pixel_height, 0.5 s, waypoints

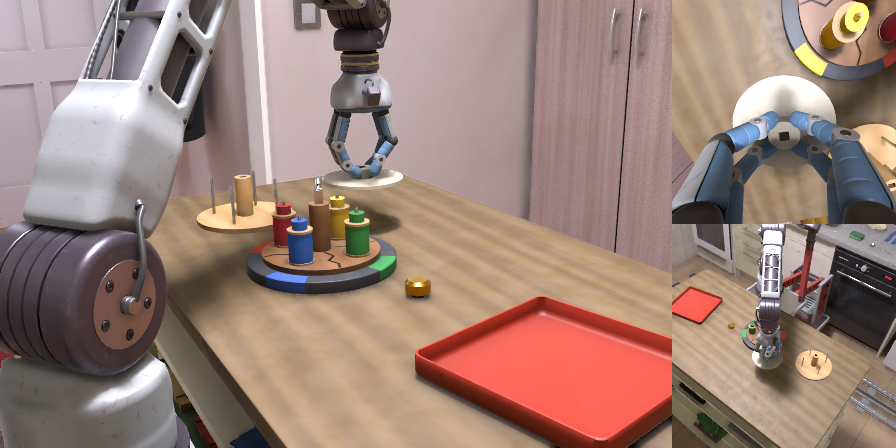R 33 270 1180, 0 100 0, -97 0 -23, 11, tips 19 -13 146, 18 14 146, -18 16 146, -18 -15 146. Base. Camera 373, -1 30 96, 100 4 0

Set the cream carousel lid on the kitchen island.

R364208029501500500490t499509496i500485493m500485494r500517493 B500500500
